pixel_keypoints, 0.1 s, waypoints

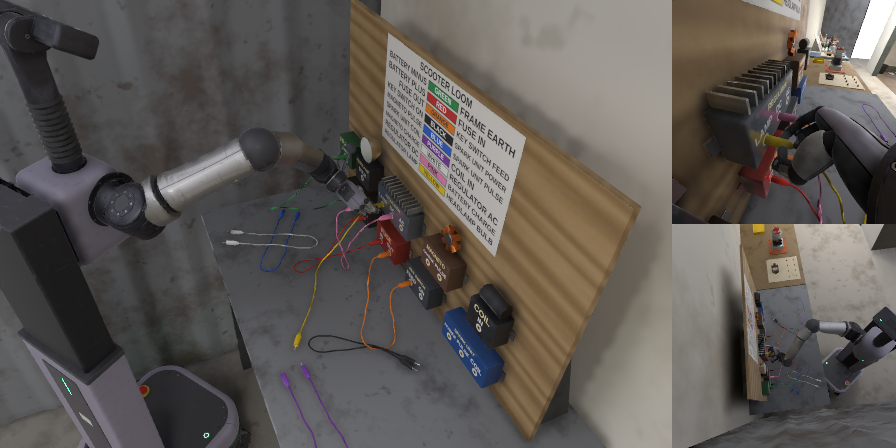R 107 -41 1395, 70 38 61, 30 61 -73, 0, tips 10 30 89, 15 48 92, 5 37 53, -8 37 46. Base. Camera 1062, 0 -76 -65

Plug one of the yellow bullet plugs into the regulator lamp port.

R511444503540470503543476503t508523485i505478482m500500500 B500500500
